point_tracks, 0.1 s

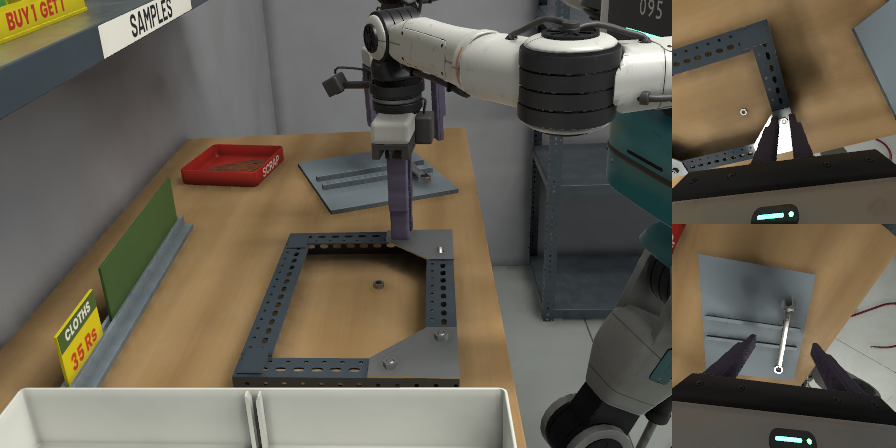R 126 -150 1315, 11 91 41, 96 -20 19, 102. L 90 3 1027, 7 91 41, 23 -41 88, 19. Base. Camera 478, -7 -91 -41
0: (402.4, 69.4, 1.266)
1: (373.8, 143.5, 1.303)
2: (439.7, 131.1, 1.327)
10: (397.8, 141.2, 0.978)
11: (403.1, 219.2, 1.045)
12: (398.7, 231.1, 1.010)
base: (0.000, 0.000, 0.000)

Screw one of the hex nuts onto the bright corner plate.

10: (397.7, 140.9, 0.979)
11: (396.1, 219.5, 1.045)
12: (405.9, 230.3, 1.010)
